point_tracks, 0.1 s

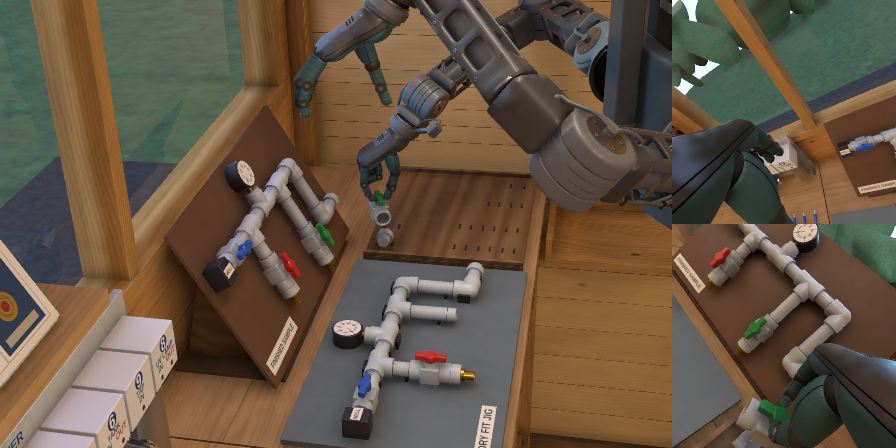R 88 -61 2153, 5 88 47, -98 13 -13, 8, tips 15 30 124, 15 62 125, 7 44 63, -10 43 56. L 13 -176 1494, 5 88 47, 99 -9 6, 96, tips 15 12 123, 21 -106 124, 4 -106 125, -13 -107 122. Base. Camera 1107, -5 -88 -47
0: (376.0, 140.1, 2.096)
1: (384.5, 192.7, 2.154)
2: (371.2, 194.4, 2.151)
3: (0.015, 0.030, 0.124)
4: (0.015, 0.062, 0.125)
5: (0.007, 0.044, 0.063)
6: (-0.010, 0.043, 0.056)
10: (339.9, 18.1, 1.437)
11: (384.3, 96.4, 1.497)
12: (303.5, 103.2, 1.490)
13: (0.015, 0.012, 0.123)
14: (0.021, -0.106, 0.124)
15: (0.004, -0.106, 0.125)
16: (-0.013, -0.107, 0.122)
base: (0.000, 0.000, 0.000)

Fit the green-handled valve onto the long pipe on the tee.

0: (376.1, 152.0, 2.044)
1: (382.6, 205.5, 2.104)
2: (373.2, 207.3, 2.099)
3: (0.016, 0.045, 0.120)
4: (0.017, 0.048, 0.120)
5: (0.007, 0.045, 0.063)
10: (340.1, 18.1, 1.437)
11: (384.4, 96.4, 1.497)
12: (303.7, 103.1, 1.490)
